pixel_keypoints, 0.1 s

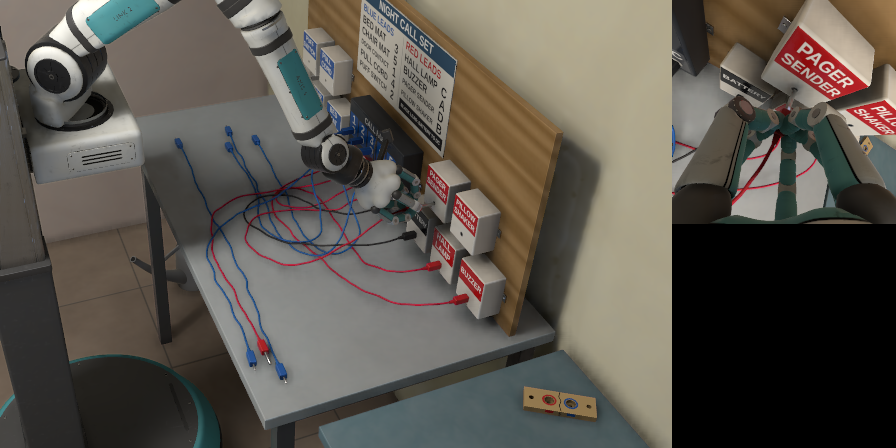R 152 -39 1755, 68 37 63, 15 78 -61, 8, tips 0 -11 140, 5 -2 137, 7 9 140, -3 14 142, -12 -10 142. Base. Camera 1201, 5 -80 -60

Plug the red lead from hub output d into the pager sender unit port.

R537433501575463500577474503t500507495i493503495m492489491r506482487l516512487 B500500500
